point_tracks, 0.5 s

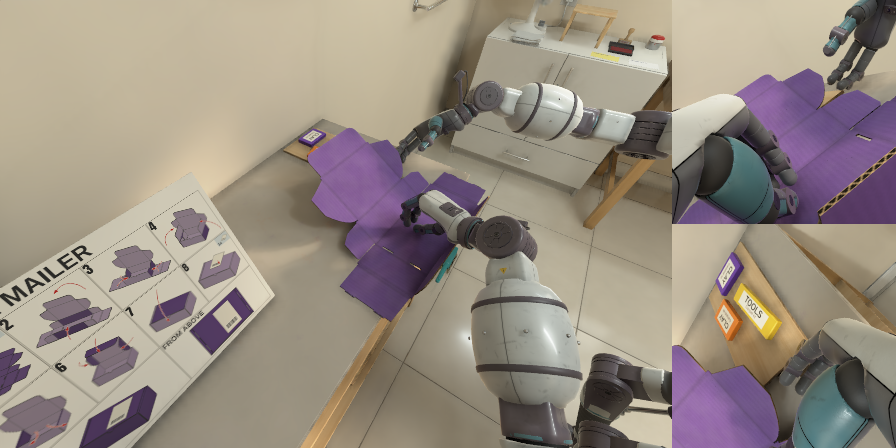R 216 -212 926, -61 70 -38, -48 6 88, 73, tips 21 11 153, 30 104 154, 5 105 154. L 200 -1 805, -29 32 90, 52 84 -13, 3, tips 22 -47 153, 30 -70 155, 6 -71 154. Base. Camera 1416, 2 -68 -74
0: (430.9, 124.9, 0.971)
1: (421.7, 145.0, 0.886)
2: (399.7, 153.3, 0.967)
3: (0.021, 0.011, 0.153)
4: (0.030, 0.104, 0.154)
5: (0.005, 0.105, 0.154)
10: (443.5, 204.9, 0.696)
11: (417.6, 226.6, 0.803)
12: (412.5, 218.8, 0.806)
13: (0.022, -0.047, 0.153)
14: (0.030, -0.070, 0.155)
15: (0.006, -0.071, 0.154)
base: (0.000, 0.000, 0.000)

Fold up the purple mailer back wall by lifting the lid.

0: (419.3, 137.2, 0.926)
1: (408.5, 154.9, 0.832)
2: (386.5, 166.1, 0.914)
3: (0.021, 0.010, 0.153)
4: (0.030, 0.105, 0.154)
5: (0.005, 0.104, 0.154)
10: (442.2, 207.9, 0.702)
11: (418.8, 232.4, 0.808)
12: (409.8, 218.8, 0.813)
13: (0.018, -0.030, 0.156)
15: (0.006, -0.070, 0.153)
base: (0.000, 0.000, 0.001)
